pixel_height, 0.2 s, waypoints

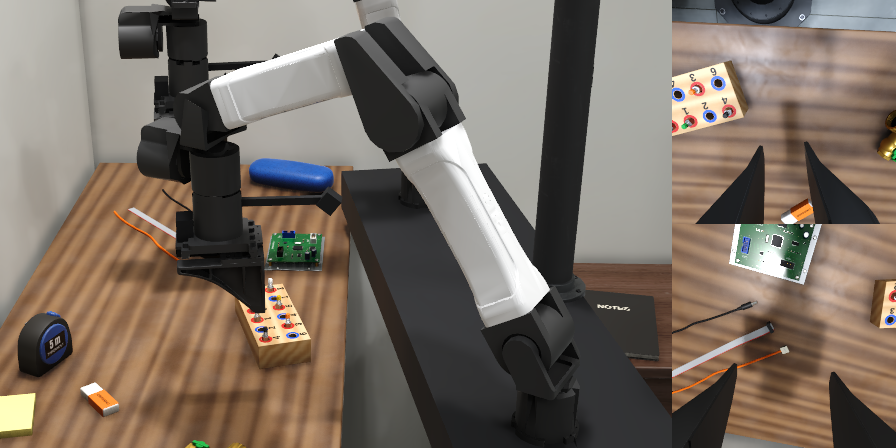R -167 596 1542, -1 100 -1, 13 -1 -99, 75. L -92 650 1192, 1 100 -1, 11 -1 -99, 33. Camera 784, 0 42 91, 100 0 0

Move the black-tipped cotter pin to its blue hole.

R221150188 L260295132501510504489
